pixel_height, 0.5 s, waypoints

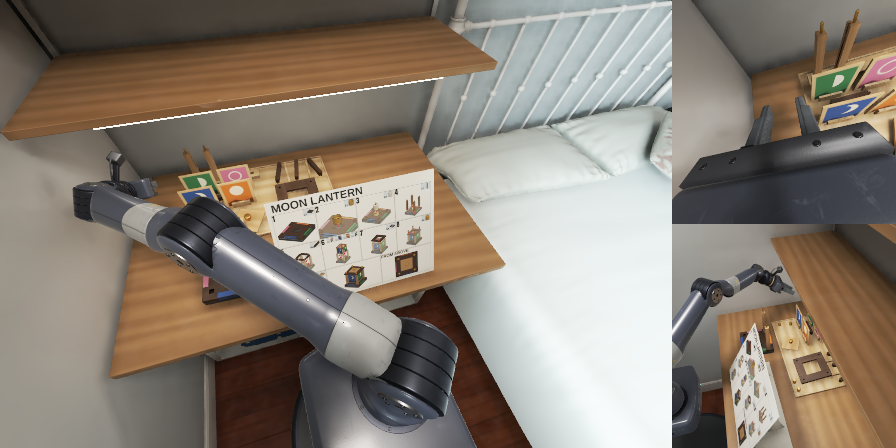R -533 562 554, -20 59 78, 96 -3 27, 34. Base. Camera 735, 0 80 60, 100 0 0

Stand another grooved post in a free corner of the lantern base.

R144186173500500500500 B555474500
